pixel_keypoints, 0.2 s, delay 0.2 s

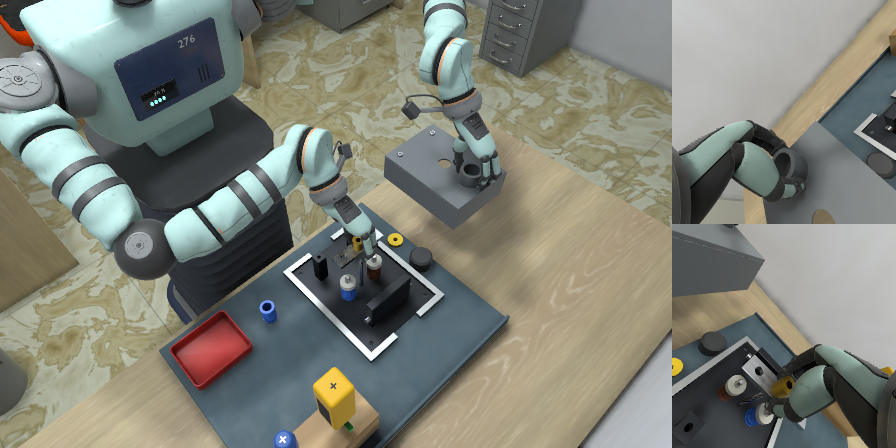R 39 39 892, 5 61 79, 66 57 -49, 21, tips 13 23 104, 18 56 105, 3 57 105. L 235 -87 878, 4 59 80, -66 -58 47, 32, tips 12 -17 104, 17 -61 105, 3 -62 105. Base. Camera 877, -5 -61 -79

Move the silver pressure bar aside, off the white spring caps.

R495450557494506547504518555t501515496i499491498m500495498 L645348500623416496640433504t503470489i499520494m500510497 B500500500
